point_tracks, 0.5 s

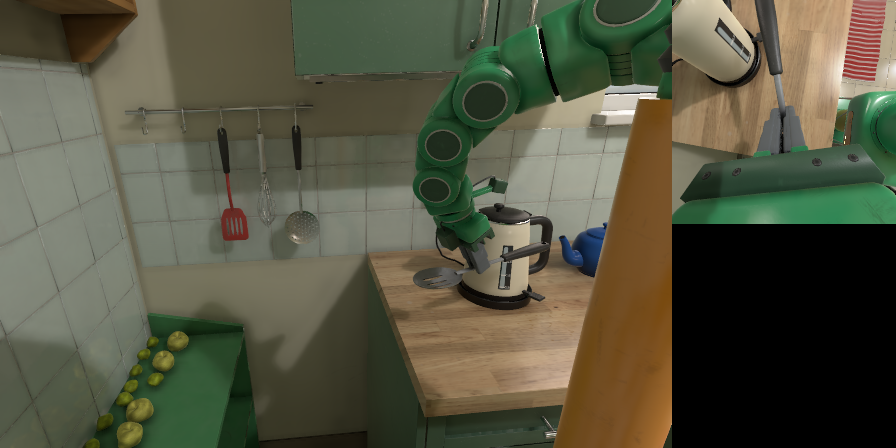R 275 76 709, 48 74 46, 38 30 -87, 8. Camera 513, -3 -94 -35
0: (457.0, 215.7, 0.653)
1: (472.3, 259.6, 0.721)
2: (482.8, 265.2, 0.697)

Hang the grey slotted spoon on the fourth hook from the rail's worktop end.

0: (395.1, 193.0, 0.638)
1: (414.5, 235.5, 0.716)
2: (422.5, 238.4, 0.701)
